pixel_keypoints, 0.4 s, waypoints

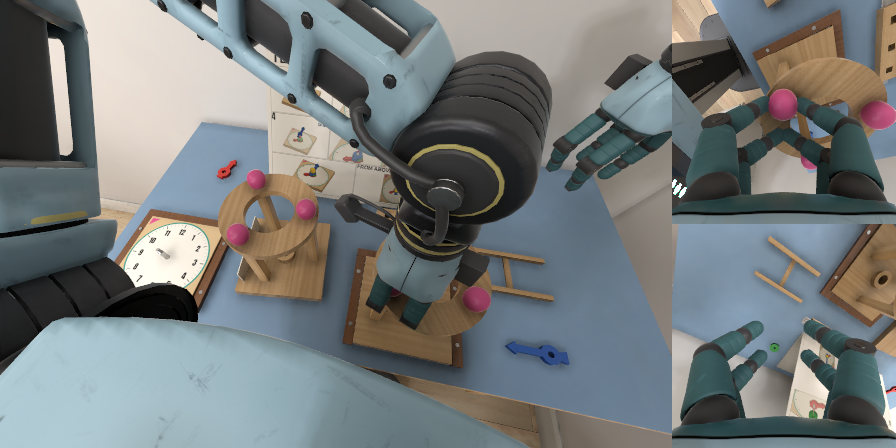R 343 -79 363, 0 52 85, -94 29 -18, 40, tips 18 -29 131, 19 28 131, -19 27 130, -19 -28 131. L 86 81 320, 7 57 82, 56 -70 44, 21, tips 18 18 130, 19 -20 131, -19 -5 126, -19 5 126. Head 21 58. Camera 517, 0 -53 -85

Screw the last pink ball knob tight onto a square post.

R838288500759406500726422500t500500500i500500500m500500500r500500500 L580528492566608456545604520t500474487i500540477m500522486r500478486
